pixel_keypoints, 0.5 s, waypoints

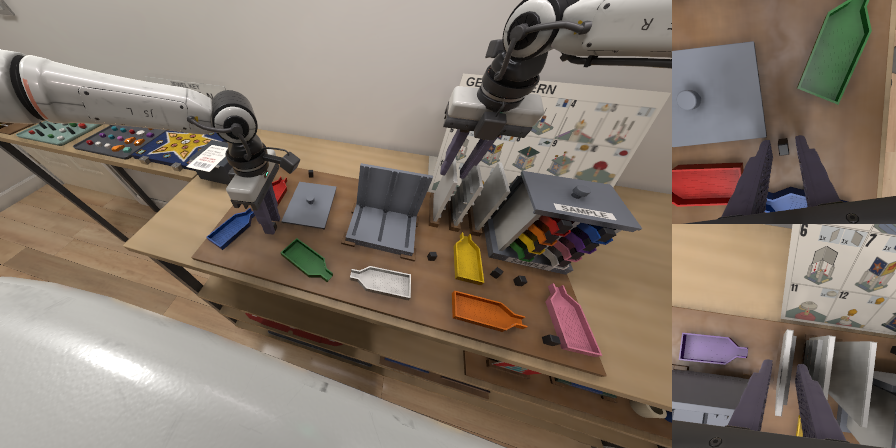R 263 -121 496, 6 46 89, 96 22 -18, 30. L -157 -3 548, 0 63 78, -16 77 -62, 30. Base. Camera 1262, 0 -63 -78

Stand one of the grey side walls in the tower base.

R645349503612417498621419508 L422441500432509500439486500 B500500500
